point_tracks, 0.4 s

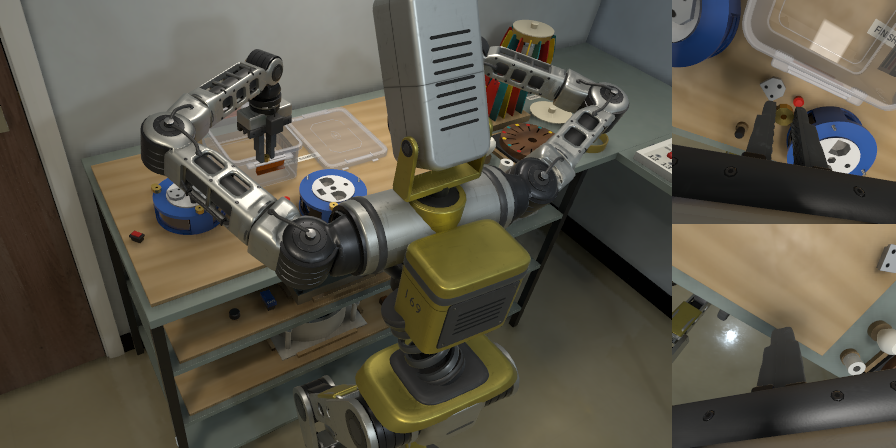R 278 -212 1353, -7 74 67, 21 -64 74, 0. L -158 -155 1264, -7 74 66, 74 -41 54, 17. Base. Camera 1705, 7 -74 -66
0: (462.7, 89.1, 1.273)
1: (451.2, 136.5, 1.345)
2: (451.8, 132.1, 1.360)
10: (263.6, 106.0, 1.184)
11: (271.0, 150.6, 1.274)
12: (257.4, 156.3, 1.254)
base: (0.000, 0.000, 0.000)

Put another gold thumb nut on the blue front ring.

0: (462.2, 89.1, 1.273)
1: (450.9, 136.6, 1.345)
2: (451.5, 132.1, 1.360)
10: (308.0, 107.6, 1.216)
11: (308.8, 151.8, 1.302)
12: (303.4, 155.6, 1.289)
